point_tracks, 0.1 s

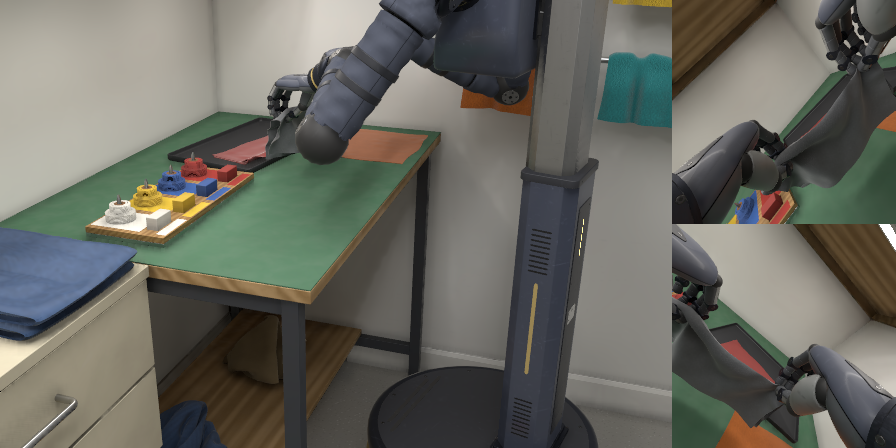R -24 -331 1937, -35 77 53, -87 -47 11, 0, tips 15 43 122, 22 56 124, 4 54 124, -12 52 122, -28 54 109. L -112 -245 1796, -36 77 52, 68 60 -42, 0, tips 16 -44 122, 21 -58 125, 4 -58 125, -12 -54 122, -28 -56 109. Base. Camera 596, 0 -93 -38
0: (342.6, 45.5, 1.873)
1: (328.8, 90.7, 1.936)
2: (321.7, 87.1, 1.938)
3: (0.015, 0.043, 0.122)
4: (0.022, 0.056, 0.124)
5: (0.004, 0.054, 0.124)
6: (-0.012, 0.052, 0.122)
7: (-0.028, 0.054, 0.109)
10: (303.8, 70.0, 1.733)
11: (288.9, 118.3, 1.792)
12: (283.2, 113.5, 1.800)
13: (0.016, -0.044, 0.122)
14: (0.021, -0.058, 0.125)
15: (0.004, -0.058, 0.125)
16: (-0.012, -0.054, 0.122)
17: (-0.028, -0.056, 0.109)
base: (0.000, 0.000, 0.000)

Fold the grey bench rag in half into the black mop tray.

0: (342.5, 45.3, 1.873)
1: (328.7, 90.7, 1.935)
2: (321.6, 87.0, 1.938)
3: (0.016, 0.050, 0.119)
4: (0.021, 0.052, 0.123)
5: (0.004, 0.053, 0.123)
6: (-0.012, 0.053, 0.122)
7: (-0.028, 0.055, 0.109)
10: (303.8, 70.0, 1.733)
11: (288.9, 118.3, 1.792)
12: (283.1, 113.5, 1.801)
13: (0.016, -0.050, 0.119)
14: (0.021, -0.053, 0.123)
15: (0.004, -0.055, 0.124)
